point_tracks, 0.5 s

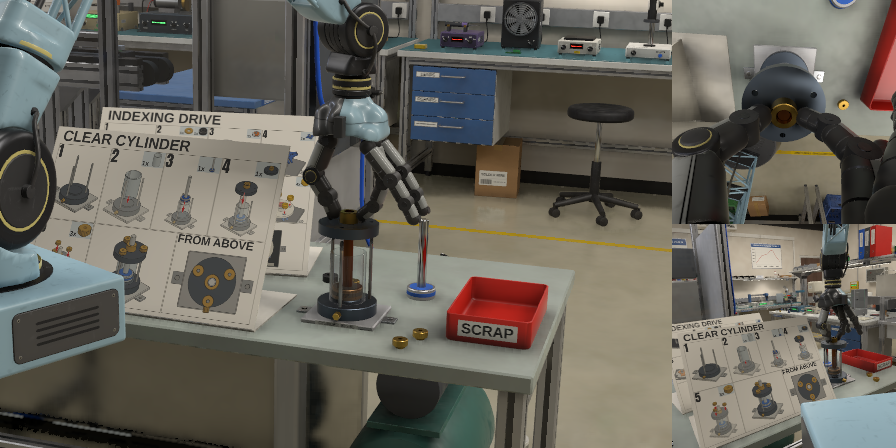R 21 -27 1754, -2 97 26, 95 10 -29, 24, tips 0 -25 175, 30 111 168, 0 22 178, -30 111 168. Camera 602, 2 -97 -26
0: (349.8, 130.3, 1.723)
1: (334.8, 204.7, 1.760)
2: (361.6, 207.2, 1.747)
3: (0.000, -0.025, 0.175)
4: (0.030, 0.111, 0.168)
5: (0.000, 0.022, 0.178)
6: (-0.030, 0.111, 0.168)

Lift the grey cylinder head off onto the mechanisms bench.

0: (355.9, 72.2, 1.719)
1: (345.0, 148.3, 1.754)
2: (363.0, 149.8, 1.745)
3: (0.000, -0.011, 0.170)
4: (0.030, 0.098, 0.176)
5: (0.000, 0.001, 0.169)
6: (-0.030, 0.098, 0.175)
